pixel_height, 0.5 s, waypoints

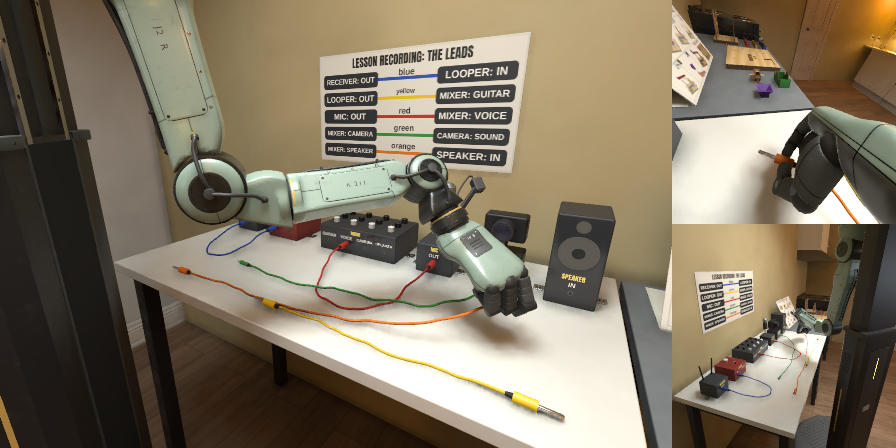R 285 317 532, 34 92 17, 34 5 -94, 1, tips 21 40 128, 25 67 130, 8 54 76, -14 52 68. Base. Camera 375, 0 30 96, 100 1 0

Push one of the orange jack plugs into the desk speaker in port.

R547303052501460503499t503515493i503486492m500500500r500500500 B500500500
